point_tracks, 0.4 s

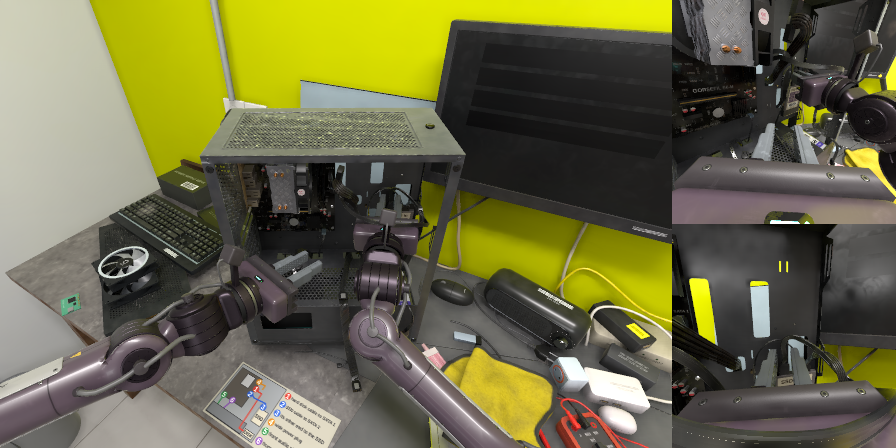R 109 -45 664, 20 -67 71, 98 6 -21, 18. L -50 70 594, 68 -33 65, 72 43 -54, 26. Base. Head 0 38. Camera 680, 0 -79 -61
0: (383.6, 243.6, 0.578)
1: (379.7, 200.3, 0.668)
2: (398.9, 201.2, 0.659)
10: (251.1, 293.5, 0.516)
11: (316.4, 268.5, 0.582)
12: (299.0, 255.9, 0.607)
base: (0.000, 0.000, 0.000)
head: (-0.001, 0.658)

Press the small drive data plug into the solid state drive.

0: (379.1, 249.0, 0.577)
1: (378.7, 204.1, 0.664)
2: (397.7, 202.7, 0.650)
10: (251.0, 293.5, 0.516)
11: (316.4, 268.6, 0.582)
12: (298.9, 256.0, 0.607)
